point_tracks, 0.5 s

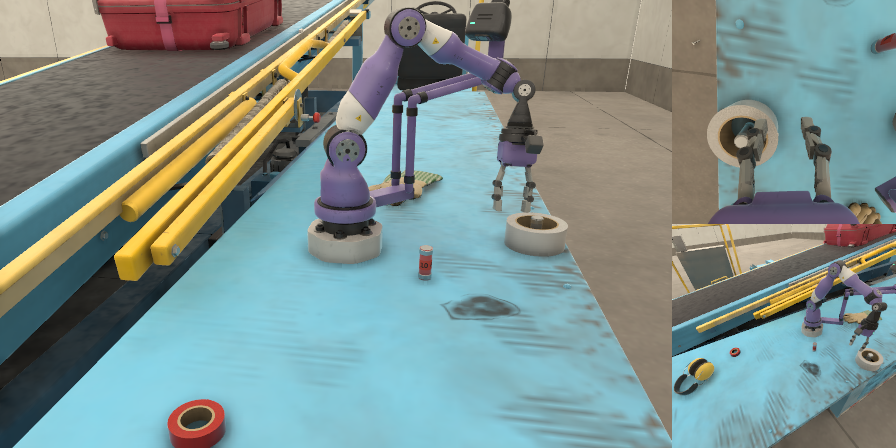R 332 -36 1010, -5 99 16, -100 -4 -3, 41. Camera 1186, -1 -93 -36
0: (517.4, 139.4, 0.991)
1: (526.9, 204.4, 1.011)
2: (494.8, 203.0, 1.009)

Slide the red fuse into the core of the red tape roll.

0: (459.2, 159.2, 0.959)
1: (463.5, 227.0, 0.929)
2: (425.2, 219.8, 0.956)
